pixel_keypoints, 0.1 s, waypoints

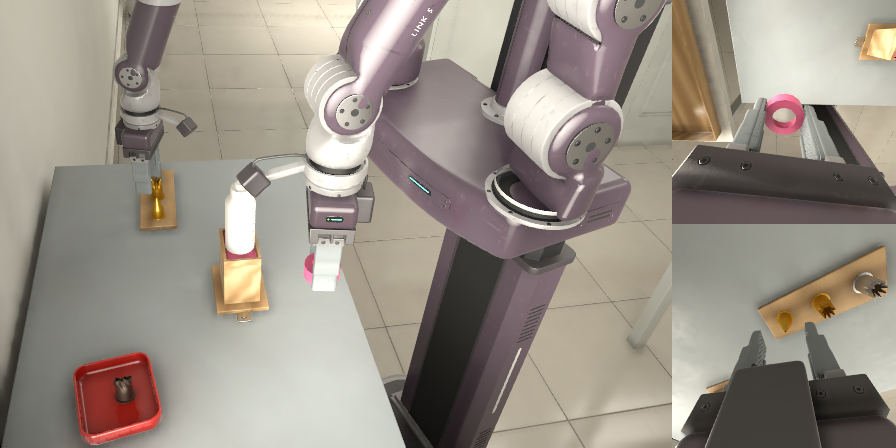R -359 -87 1196, -9 79 61, 4 -61 79, 50. L -15 50 748, -10 79 61, -7 -61 79, 42. Base. Camera 798, 10 -78 -61

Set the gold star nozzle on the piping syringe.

R316337547314431546328403544 L496437499485540495487583506 B501500500
